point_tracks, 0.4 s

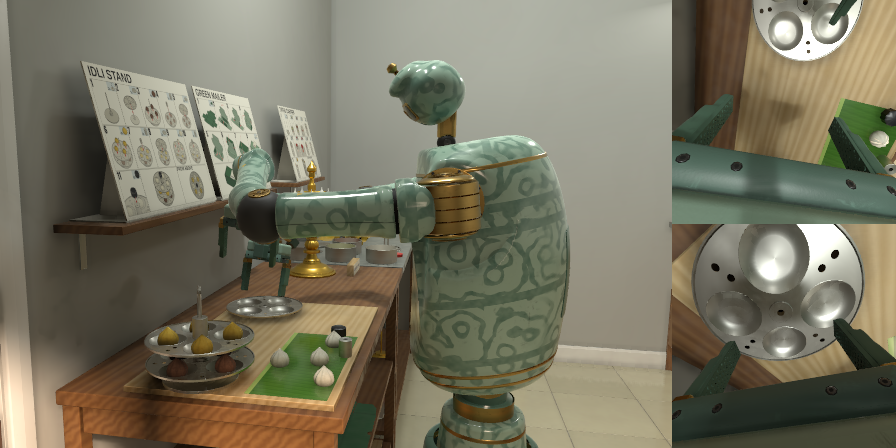R -190 169 1505, -14 99 -9, 87 8 -48, 107. L -204 75 1332, -11 94 33, 97 18 -18, 110. Base. Camera 448, 1 -99 -14
0: (268.9, 242.2, 1.516)
1: (242.5, 284.5, 1.536)
2: (282.2, 291.1, 1.475)
10: (250.0, 206.1, 1.293)
11: (273.3, 260.9, 1.320)
12: (220.4, 250.2, 1.343)
base: (0.000, 0.000, 0.000)

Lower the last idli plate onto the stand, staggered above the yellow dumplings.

0: (273.2, 235.3, 1.530)
1: (246.2, 277.0, 1.549)
2: (287.1, 283.9, 1.494)
10: (252.3, 213.7, 1.309)
11: (275.3, 267.6, 1.337)
12: (223.0, 257.0, 1.360)
